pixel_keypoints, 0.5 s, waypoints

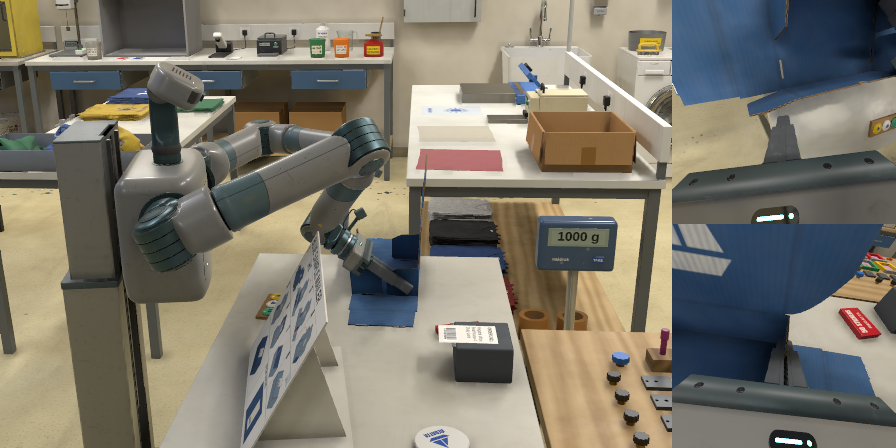R 170 151 1976, 82 56 9, -12 32 -94, 3. L 17 48 2238, -7 100 0, -12 -1 -99, 0. Base. Camera 1617, -2 -95 -33

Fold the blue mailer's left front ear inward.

R529551500569590498569593502 L536461516535523506535525506 B500500500
